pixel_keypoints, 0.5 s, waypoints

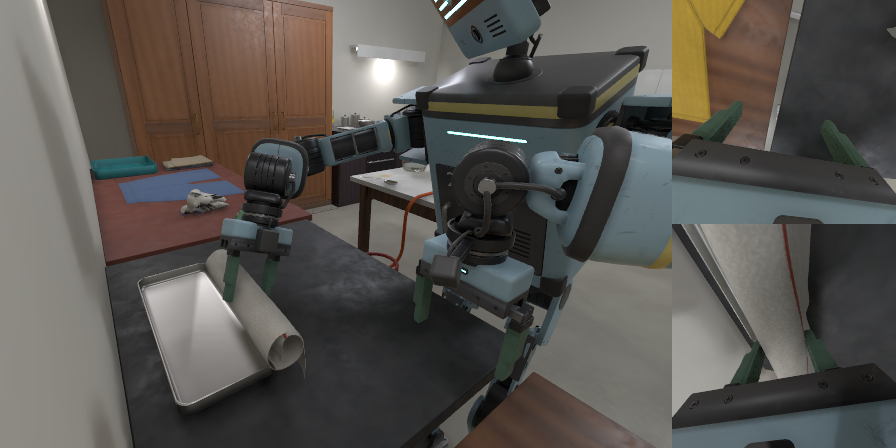R -150 119 557, -16 98 -7, 75 17 64, 55. L 156 144 418, -2 92 38, -58 -32 75, 110. Base. Camera 422, 1 -93 -38

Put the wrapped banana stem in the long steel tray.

R372493567335586562373593554 L668534486608623486700709491 B499500500
